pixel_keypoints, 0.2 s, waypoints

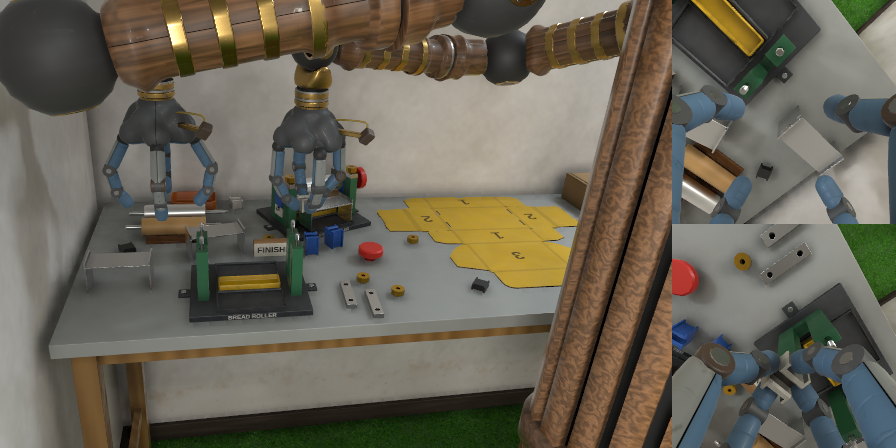R -54 -44 1089, -6 91 42, -94 9 -34, 21, tips 0 -19 178, 19 0 178, 0 22 178, -19 0 179. L -308 -48 1037, -6 91 42, 20 42 -89, 104, tips 0 62 179, 61 0 179, 0 -62 179, -61 0 179. Base. Camera 594, 6 -91 -41

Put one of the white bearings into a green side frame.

R463387486468479482454480489t500524485i467500477m500465478r534500476 L323362500326478503330441498t500500500i500500500m500500500r500500500 B500500500
